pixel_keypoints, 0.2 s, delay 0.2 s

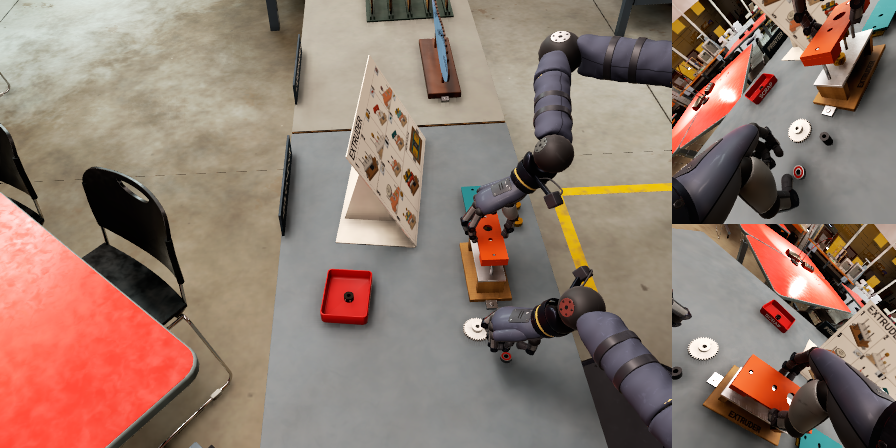R 325 21 1322, 8 71 70, -100 5 6, 48, tips 14 16 124, 23 78 125, 6 79 125, -10 42 56, -22 41 51. L 333 235 1212, 7 71 70, 86 31 -40, 16, tips 17 -26 107, 17 -69 108, 6 -44 75, -10 -40 66, -22 -39 59. Base. Camera 1923, -7 -71 -70

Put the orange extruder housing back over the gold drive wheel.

R657453503664515503639517503t504540487i498479495m500480494r500500501l500500500 L677628507677689507662680505t500500500i500500500m500500500r500500500l500500500 B500500500
